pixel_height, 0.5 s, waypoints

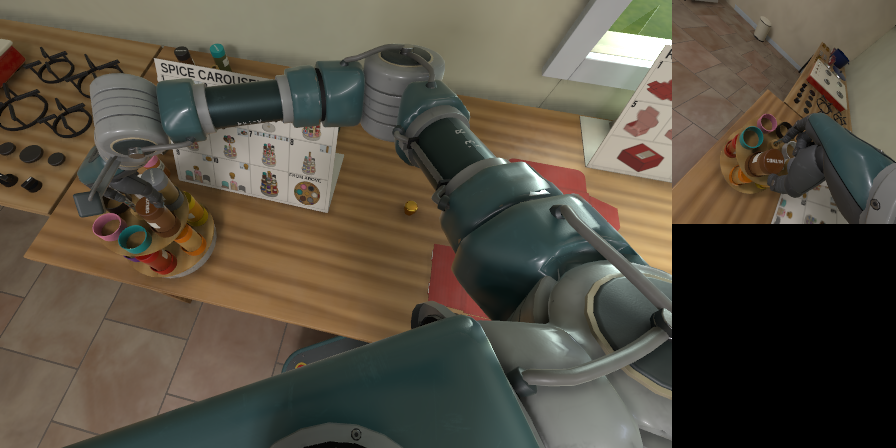R -338 466 254, -1 100 0, -99 -1 16, 35, tips 15 12 124, 15 81 125, 6 44 72, -10 41 63, -21 40 56. Base. Head -17 66. Camera 733, 0 91 41, 100 0 0

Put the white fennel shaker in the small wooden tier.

R175213277500500500501t500499500i500501500m499500501r500500503l500500503 B500500500 E501500
